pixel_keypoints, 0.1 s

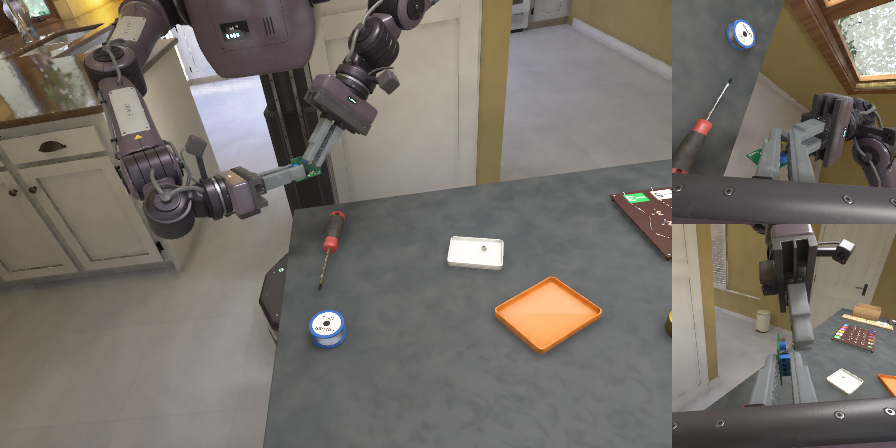R -69 -88 731, 87 -34 36, 46 27 -85, 12. L -36 -110 715, -47 88 0, -74 -40 -54, 7. Camera 537, -16 -79 -59

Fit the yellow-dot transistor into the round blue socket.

R390453499457419492461422506 L510302503472394506482402500
